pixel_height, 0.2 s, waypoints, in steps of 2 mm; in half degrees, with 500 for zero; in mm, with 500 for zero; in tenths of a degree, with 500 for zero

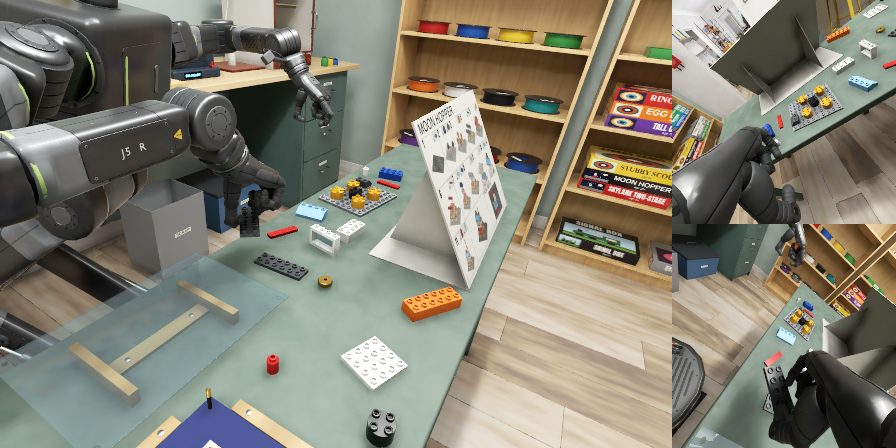R -121 331 585, -1 100 0, 54 1 84, 16, tips 17 25 107, 17 67 108, 6 45 65, -10 42 58, -22 41 52. L -43 290 1062, 0 100 0, -90 0 44, 24, tips 16 -19 106, 16 -74 107, 6 -44 74, -10 -40 66, -22 -39 60. Base. Camera 1173, 4 49 87, 100 -8 0

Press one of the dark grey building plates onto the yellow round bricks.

R278204421500523499485t501503498i501495499m500499501r500500500l501499501 L311125441500500500501t500500500i500500500m500500500l500500500 B500500500
